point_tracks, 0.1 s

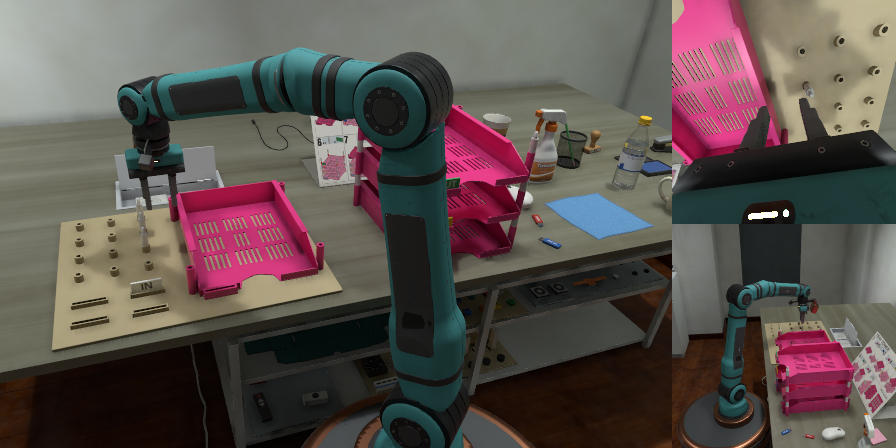R -377 -48 1199, -3 85 52, -94 16 -32, 42. Camera 734, 4 -85 -52
0: (152.6, 149.4, 1.136)
1: (175.2, 198.6, 1.208)
2: (145.6, 202.8, 1.189)

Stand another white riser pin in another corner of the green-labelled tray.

0: (132.3, 165.2, 1.151)
1: (155.4, 213.0, 1.223)
2: (125.8, 217.2, 1.203)
